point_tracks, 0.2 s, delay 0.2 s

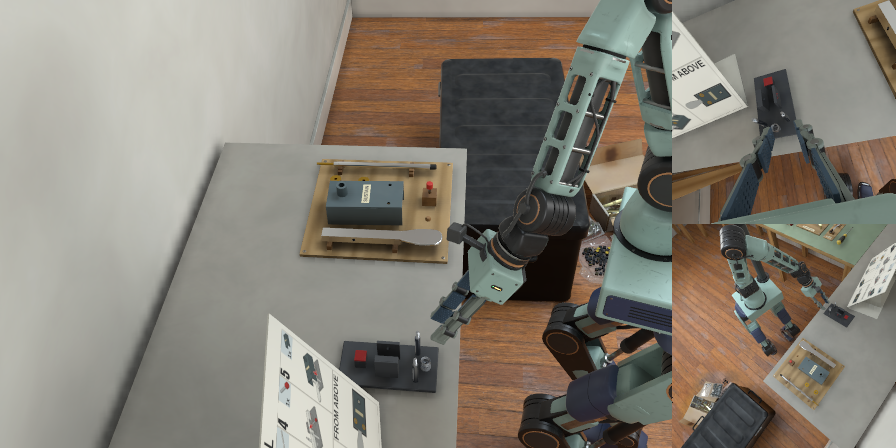R 181 166 1278, -44 66 61, 9 -65 76, 36. Base. Camera 1957, -9 -70 -71
0: (482.1, 278.0, 1.204)
1: (442.5, 334.1, 1.256)
2: (441.9, 309.3, 1.299)
base: (0.000, 0.000, 0.000)

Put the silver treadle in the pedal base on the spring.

0: (472.2, 252.2, 1.221)
1: (440.1, 314.0, 1.266)
2: (438.3, 291.7, 1.311)
